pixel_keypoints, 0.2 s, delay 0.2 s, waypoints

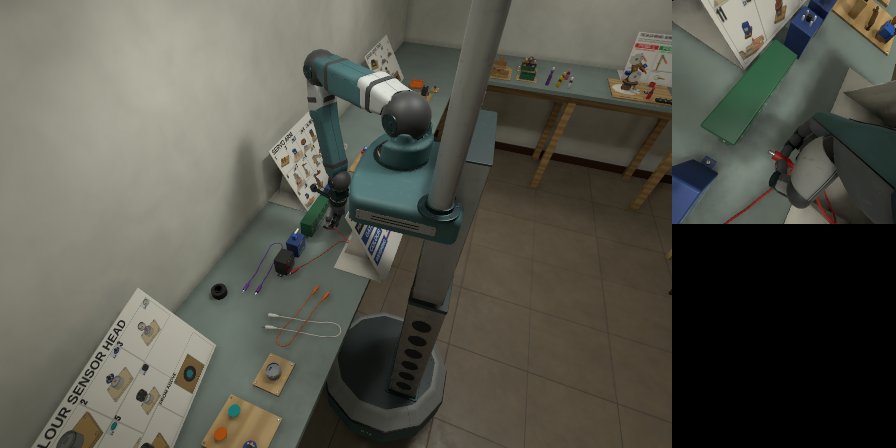R -30 25 1394, -35 91 23, 40 -8 91, 0, tips 19 36 106, 19 55 108, 7 45 63. Base. Camera 1043, 0 -72 -70

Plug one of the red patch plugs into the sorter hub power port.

R501468513488512510491510517t501520487i504480485m500500500 B500500500
